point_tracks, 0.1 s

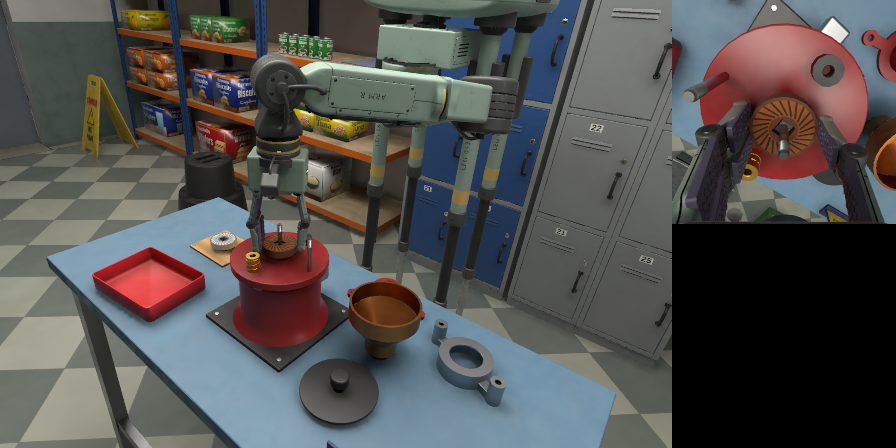R -91 24 690, -5 88 47, 100 6 -2, 56. Camera 512, 5 -88 -47
0: (277.9, 168.7, 0.634)
1: (255.7, 236.4, 0.691)
2: (302.3, 239.5, 0.690)

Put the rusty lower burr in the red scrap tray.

0: (277.7, 152.7, 0.622)
1: (257.9, 223.1, 0.679)
2: (299.6, 225.8, 0.678)
